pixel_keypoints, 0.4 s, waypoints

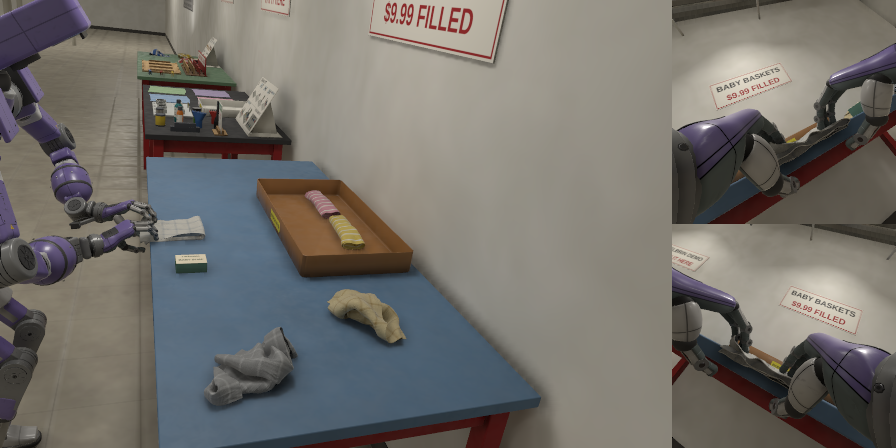R -561 52 1571, 54 36 76, 56 -83 -1, 42, tips 15 20 124, 21 76 125, 4 77 125, -13 75 122. L -595 12 1659, 76 63 15, -65 71 27, 45, tips 15 -17 124, 20 -75 125, 4 -78 125, -13 -75 122. Base. Camera 694, 12 -92 -37

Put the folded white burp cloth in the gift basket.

R278501500309532500319510499t500504500i500493500m500494500r500496500 L282467498310511497318492498t500493500i501506500m500507500r500506500 B500500500
